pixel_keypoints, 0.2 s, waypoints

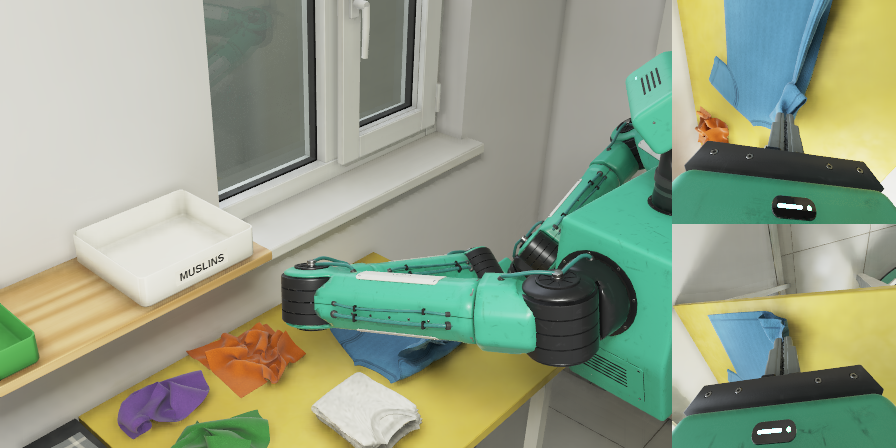R 352 192 1858, -34 63 70, 66 69 -30, 2. L 205 220 1711, -33 63 70, 66 69 -31, 2. Base. Camera 1907, 0 -87 -49

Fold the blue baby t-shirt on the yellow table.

R683573498654617498663630497 L633605490614666489604651490 B500500500
